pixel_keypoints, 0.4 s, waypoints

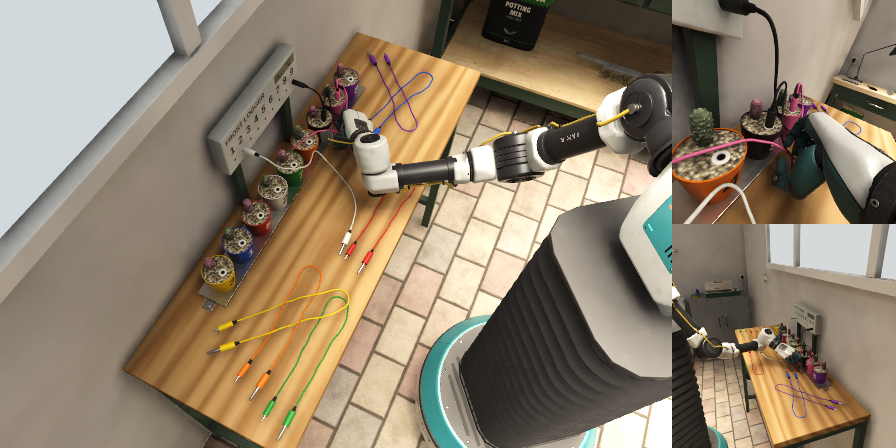R 3 -227 1331, -39 16 91, 13 -96 23, 9, tips 17 30 106, 18 64 108, 6 44 74, -10 40 66, -21 39 60. Base. Camera 1064, -1 -51 -86

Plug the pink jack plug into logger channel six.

R520342500499371501501360500t500504500i500495500m500500499r500500499l500500500 B500500500
